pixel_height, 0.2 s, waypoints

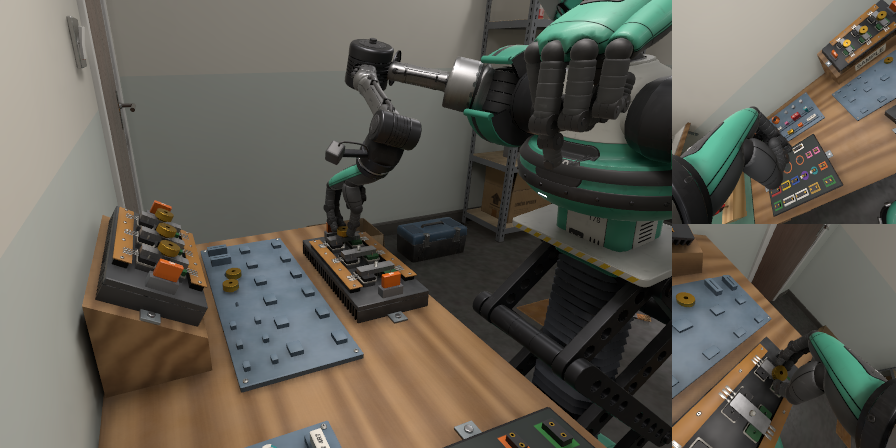R 14 315 757, -2 100 0, -59 -1 81, 20, tips 14 29 124, 24 64 126, 6 64 124, -10 43 56, -22 42 51. L 181 83 355, 0 100 0, 93 0 38, 0, tips 21 -44 81, 17 -48 125, 6 -43 74, -10 -40 66, -22 -38 60. Base. Camera 387, 0 38 93, 100 0 0

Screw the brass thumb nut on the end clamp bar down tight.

R343226072501477499502t501498500i500501500m500502500r500500500l501499501 L556151306t500500500i500500500m500500500r500500500l500500500 B500500500
